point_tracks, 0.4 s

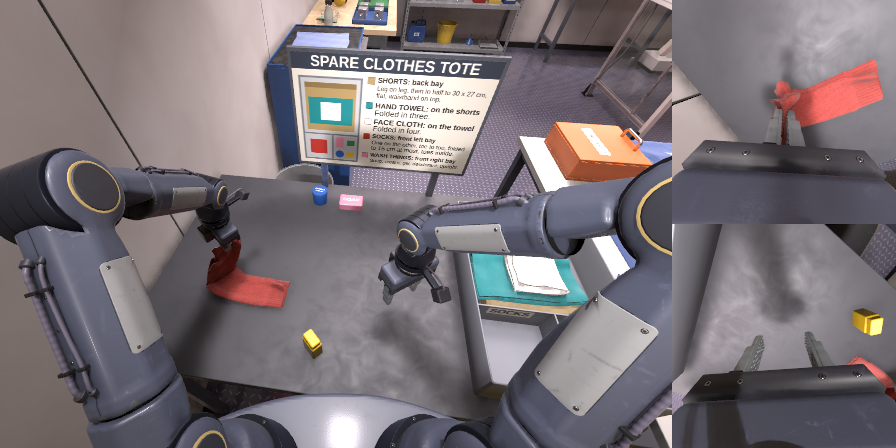R 144 153 669, -1 64 77, -88 36 -31, 59. L -303 59 814, -12 57 81, 72 61 -33, 6. Base. Head 0 49. Camera 784, 0 -66 -75
0: (410.0, 262.0, 0.577)
1: (412.9, 283.4, 0.681)
2: (384.6, 298.4, 0.657)
10: (215.1, 218.7, 0.717)
11: (227.2, 247.4, 0.810)
12: (221.6, 241.4, 0.818)
base: (0.000, 0.000, 0.000)
head: (0.001, 0.850)

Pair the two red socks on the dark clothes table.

0: (414.1, 263.4, 0.573)
1: (417.8, 285.4, 0.676)
2: (388.3, 301.3, 0.650)
10: (230.0, 227.7, 0.704)
11: (236.9, 253.9, 0.800)
12: (231.6, 249.5, 0.804)
head: (0.002, 0.848)
